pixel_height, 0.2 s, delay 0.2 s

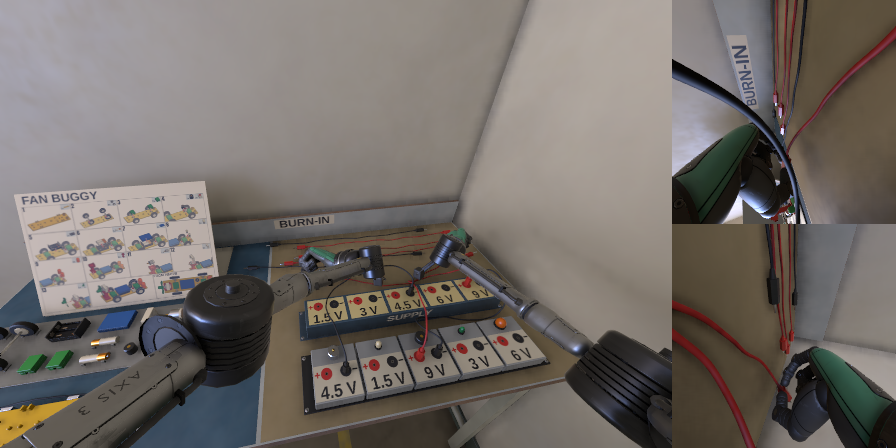R 401 515 535, 81 59 6, -7 0 100, 2, tips 18 34 107, 21 56 108, 7 45 62, -10 44 55, -22 42 50. L -94 513 438, -77 58 -25, 31 1 -95, 2, tips 18 -34 106, 19 -57 108, 6 -45 63, -10 -43 56, -22 -41 52. Base. Head 0 31. Camera 542, 0 59 81, 100 0 0

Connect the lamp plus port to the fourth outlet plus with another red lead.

R466254029500500500499t501512494i500489493m500500500r500500500l500500500 L301278032500500500498t500489495i502511494m500500500r500500500l500500500 B500500500
